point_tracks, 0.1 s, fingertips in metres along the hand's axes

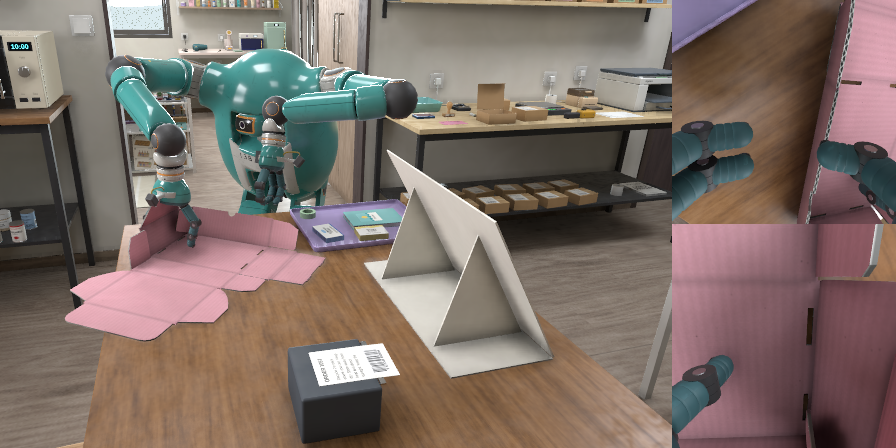R -382 33 1257, -7 93 37, -96 -16 24, 74, tips 0 -45 145, 12 46 146, -12 45 147. L -172 -47 1334, -11 99 8, -24 5 -97, 40, tips 0 30 130, 12 -27 130, -12 -27 130. Base. Camera 545, 2 -93 -38
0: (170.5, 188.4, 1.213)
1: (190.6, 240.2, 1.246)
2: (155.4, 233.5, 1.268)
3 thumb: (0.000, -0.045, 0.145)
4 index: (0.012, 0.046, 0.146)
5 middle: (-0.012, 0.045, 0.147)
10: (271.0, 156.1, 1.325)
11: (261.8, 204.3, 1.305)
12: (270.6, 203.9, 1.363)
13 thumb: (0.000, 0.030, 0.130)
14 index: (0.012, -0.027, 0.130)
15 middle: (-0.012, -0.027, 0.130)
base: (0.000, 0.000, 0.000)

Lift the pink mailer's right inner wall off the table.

0: (170.5, 194.4, 1.217)
1: (191.3, 245.4, 1.251)
2: (156.6, 239.4, 1.272)
3 thumb: (0.000, -0.045, 0.146)
4 index: (0.012, 0.043, 0.146)
10: (275.6, 159.8, 1.334)
11: (266.7, 207.8, 1.316)
12: (275.1, 207.1, 1.373)
13 thumb: (0.000, 0.030, 0.129)
14 index: (0.012, -0.028, 0.130)
15 middle: (-0.012, -0.028, 0.131)
